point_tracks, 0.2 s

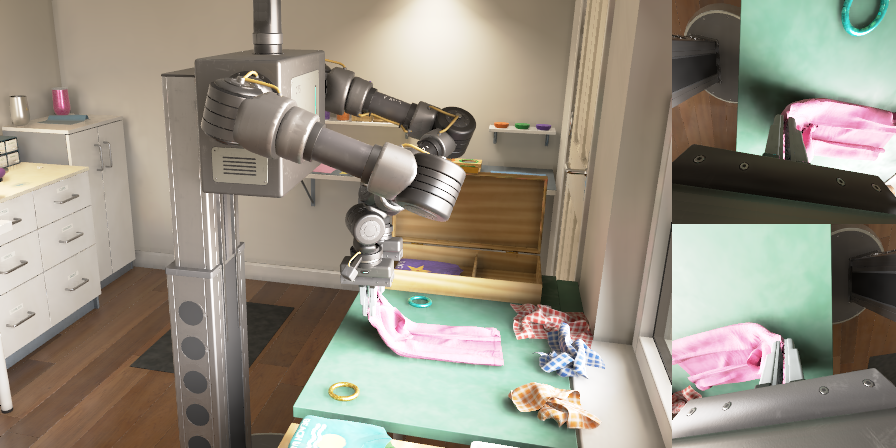R 74 191 1494, 6 92 39, -97 -4 25, 5. L 102 152 1615, 1 98 19, 97 4 -25, 4. Base. Camera 742, 1 -95 -31
0: (365.8, 260.4, 1.447)
1: (373.6, 309.1, 1.491)
2: (362.6, 308.2, 1.497)
10: (377.3, 237.3, 1.591)
11: (382.3, 286.2, 1.612)
12: (372.4, 285.6, 1.618)
base: (0.000, 0.000, 0.000)

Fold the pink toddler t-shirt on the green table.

0: (376.0, 253.0, 1.437)
1: (381.9, 302.2, 1.481)
2: (371.1, 301.1, 1.487)
10: (387.1, 230.9, 1.581)
11: (390.6, 280.2, 1.603)
12: (380.6, 279.3, 1.608)
